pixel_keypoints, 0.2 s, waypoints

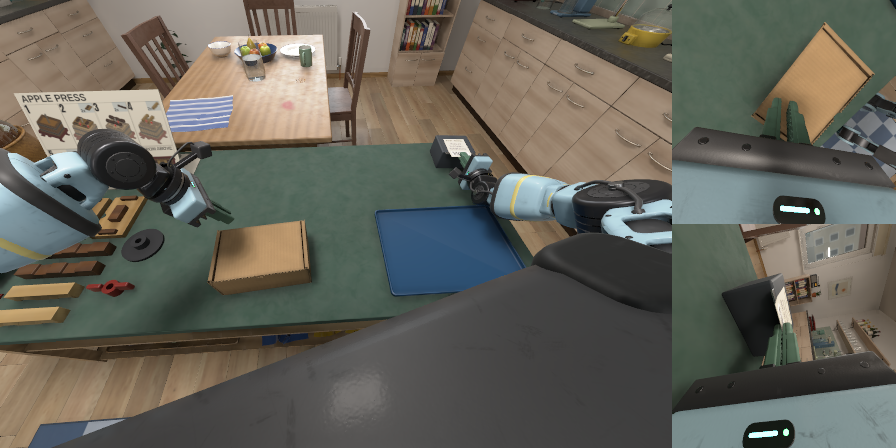R 447 -238 789, 1 -73 68, 1 -68 -73, 0. L -249 -19 505, 30 35 89, 59 67 -46, 10. Base. Head -19 54. Camera 576, 0 -59 -81

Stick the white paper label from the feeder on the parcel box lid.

R641429483626401481627396490 L341447502393494500387478506 B500500499 E501500
